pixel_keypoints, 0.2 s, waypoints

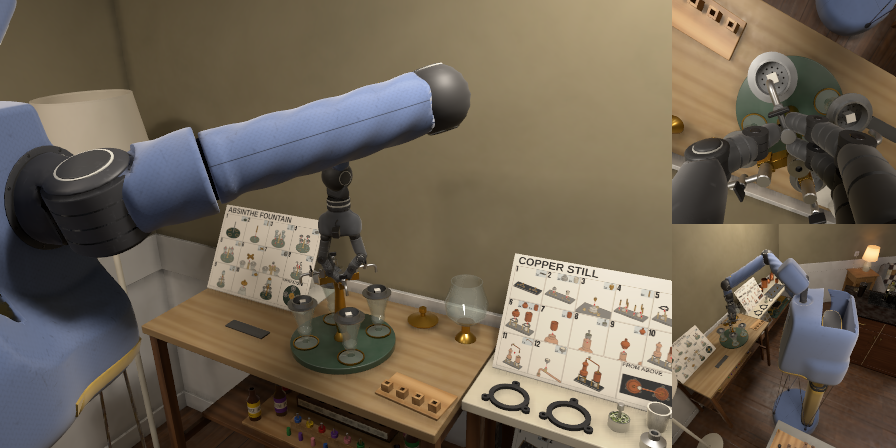R 17 126 1495, 6 93 36, -98 -2 20, 4, tips 0 -14 176, 15 10 178, -15 14 178. Base. Camera 891, -6 -93 -35

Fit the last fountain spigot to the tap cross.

R503508500511571499500571500t500497500i500504500m500503500 B500500500
